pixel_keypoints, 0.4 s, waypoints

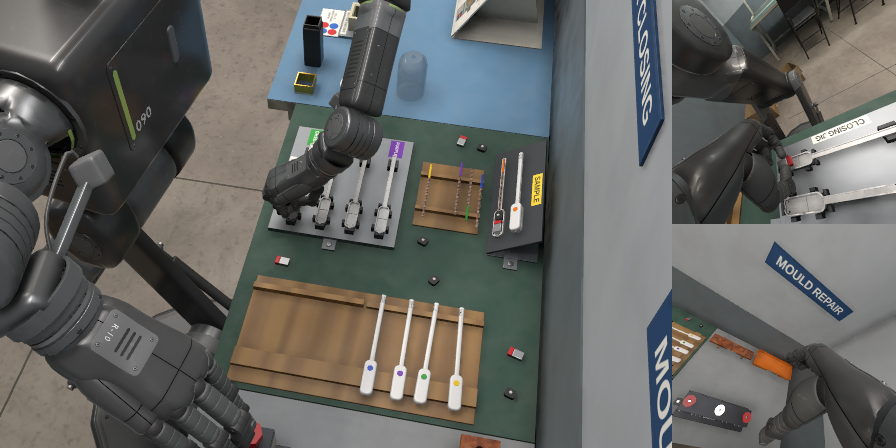R -131 149 650, 0 60 80, 93 28 -21, 96, tips 15 -12 123, 21 106 124, 4 106 125, -13 107 122, -28 104 102. L -75 -29 1366, 2 61 80, 100 -4 1, 3, tips 18 -33 106, 19 -58 108, 6 -44 65, -10 -42 58, -22 -41 53. Base. Camera 1102, 0 -60 -80

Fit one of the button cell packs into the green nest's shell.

R315660500 L452407500460475501450475501t500498499i500503497m500500500r500500500l500500500 B500500500
